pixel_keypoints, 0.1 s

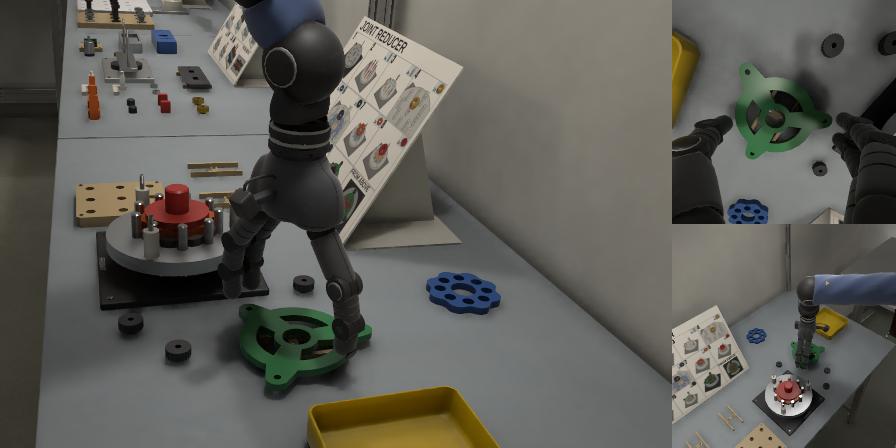R -49 88 771, -7 90 42, -73 -33 59, 137, tips 0 -80 177, 15 79 179, -15 80 179. Base. Camera 450, 8 -91 -41

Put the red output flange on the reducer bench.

R454438499496633502407555495t500507499i500490499m500490499 B500500500
